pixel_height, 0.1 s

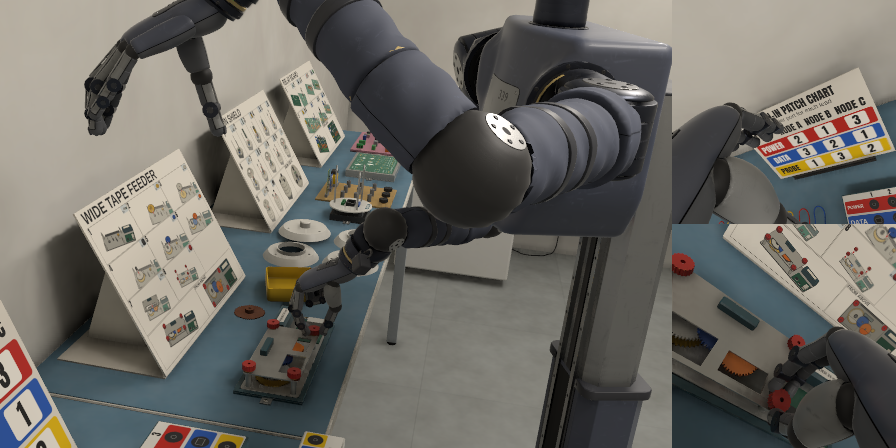R 10 650 1224, 0 100 -1, -98 0 22, 13, tips 12 33 124, 24 60 125, 7 63 125, -10 43 56, -22 42 51. L -168 197 798, 0 100 0, 99 0 10, 96, tips 15 12 123, 21 -106 124, 4 -106 125, -13 -107 122, -28 -104 102. Base. Camera 699, 3 35 94, 100 -7 0

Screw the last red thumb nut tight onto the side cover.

R314326050501500500487t508512497i499496498m499493497r500500500l501499501 L160120503500500500500 B500500500
